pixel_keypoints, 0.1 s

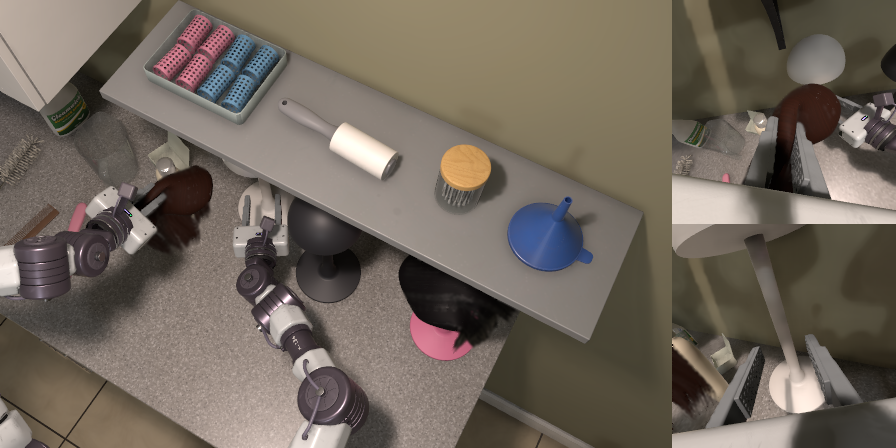R -158 -54 1481, -4 -79 61, 100 -4 1, 54. L -331 -60 1277, 35 -48 81, 70 70 11, 17. Camera 1473, -1 -43 -90

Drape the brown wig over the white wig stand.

R425528501410462501443460501 L284496500329459500316442500
